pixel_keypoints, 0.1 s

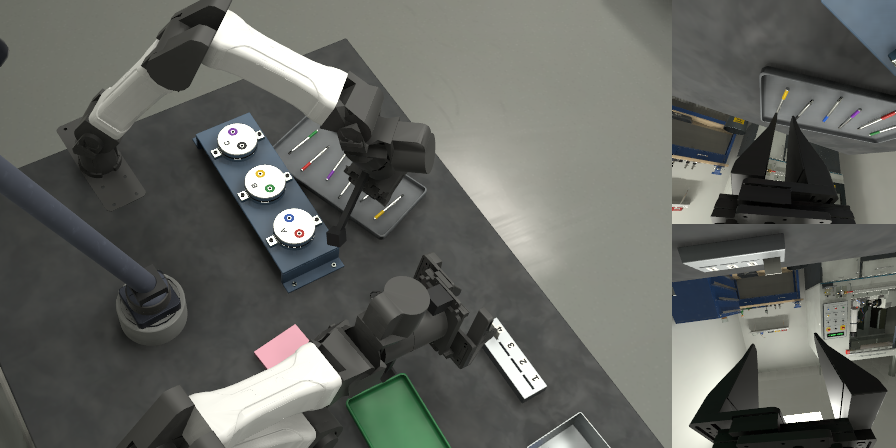R 187 124 1333, 79 -29 53, -57 -66 48, 75. L 69 -40 1527, 30 18 94, -77 -53 35, 18. Camera 1306, 5 -54 -84

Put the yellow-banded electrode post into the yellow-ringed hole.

L521442504532455504553478502
